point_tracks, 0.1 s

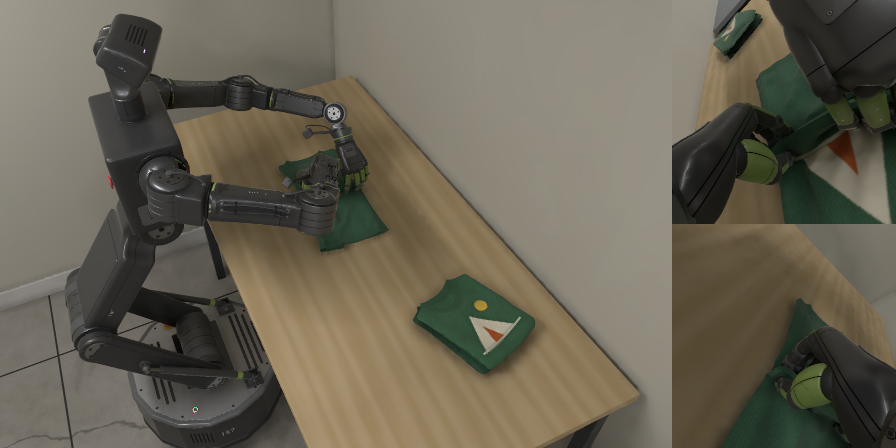R -84 -75 1837, 3 70 72, -43 -64 64, 2, tips 15 44 122, 16 62 125, 4 60 124, -13 56 122, -28 57 109. L 38 -118 1874, 4 71 70, -43 -62 66, 1, tips 18 -45 121, 30 -60 125, 5 -62 125, -13 -56 121, -28 -57 109. Base. Camera 1261, -3 -71 -71
0: (304.4, 167.3, 1.751)
1: (308.6, 200.2, 1.829)
2: (305.5, 195.6, 1.844)
3: (0.015, 0.044, 0.122)
4: (0.016, 0.062, 0.125)
5: (0.004, 0.060, 0.124)
6: (-0.013, 0.056, 0.122)
7: (-0.028, 0.057, 0.109)
10: (346.5, 153.0, 1.790)
11: (346.0, 182.2, 1.880)
12: (349.1, 186.2, 1.867)
13: (0.018, -0.045, 0.121)
14: (0.030, -0.060, 0.125)
15: (0.005, -0.062, 0.125)
16: (-0.013, -0.056, 0.121)
17: (-0.028, -0.057, 0.109)
base: (0.000, 0.000, 0.000)

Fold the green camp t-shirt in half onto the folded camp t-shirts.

0: (304.5, 165.8, 1.746)
1: (308.5, 198.6, 1.826)
2: (305.8, 194.6, 1.838)
3: (0.021, 0.078, 0.100)
4: (0.020, 0.037, 0.115)
5: (0.005, 0.049, 0.120)
7: (-0.028, 0.058, 0.109)
10: (346.3, 152.0, 1.787)
11: (345.8, 181.3, 1.878)
12: (348.7, 185.1, 1.865)
13: (0.021, -0.078, 0.101)
14: (0.020, -0.038, 0.116)
15: (0.005, -0.049, 0.120)
16: (-0.013, -0.055, 0.121)
17: (-0.028, -0.058, 0.109)
